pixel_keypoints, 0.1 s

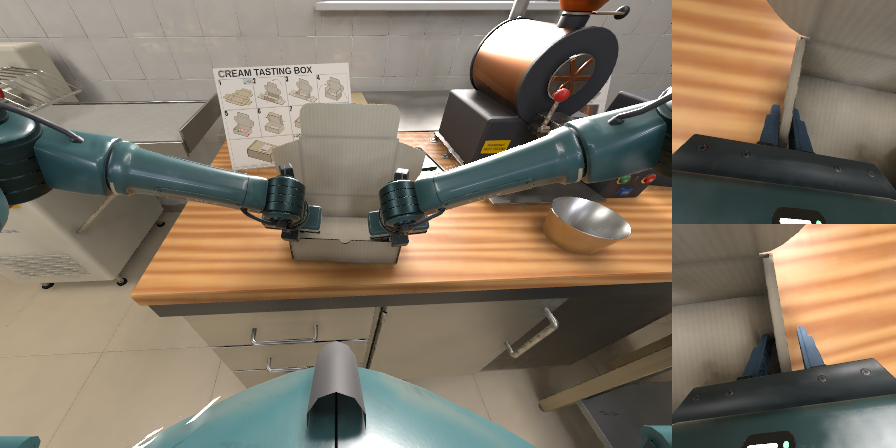R 137 22 583, 18 25 95, 98 -12 -15, 36. L -89 9 587, -4 22 98, 99 10 2, 13. Base. Head 0 44. Camera 438, 0 -73 -69

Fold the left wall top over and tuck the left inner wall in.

R559500525544521522570515518 L459495532468513525457511524 B500500500 E501500
